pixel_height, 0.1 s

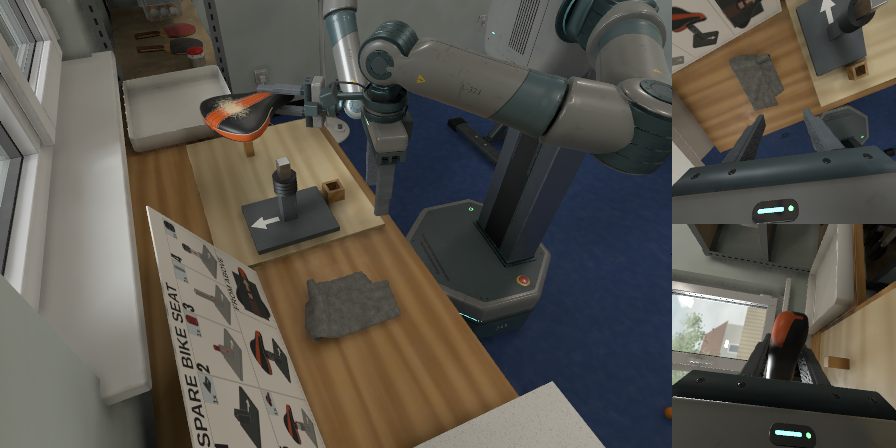R -197 577 1034, -98 0 17, 0 100 1, 44. L 72 513 575, 0 100 0, -13 0 99, 71. Base. Camera 747, 0 72 70, 100 0 0

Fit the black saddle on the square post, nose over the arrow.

R261093184499472501490 L376192234
